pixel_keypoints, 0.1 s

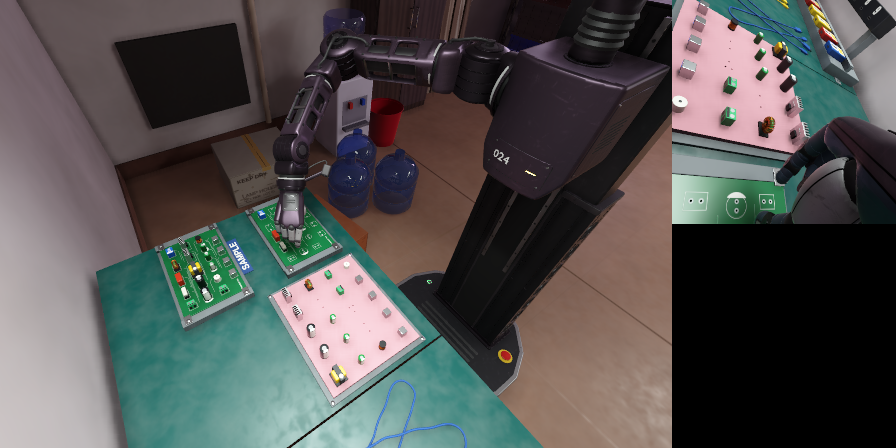R -89 31 770, -2 68 73, -1 73 -68, 15, tips 13 20 104, 13 59 106, 6 37 62, -8 34 55, -18 33 50. Base. Camera 640, 1 -69 -73

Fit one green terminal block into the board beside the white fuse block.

R467471479469519481470537481t500500500i500500500m500500500r500500500l500500500 B500500500
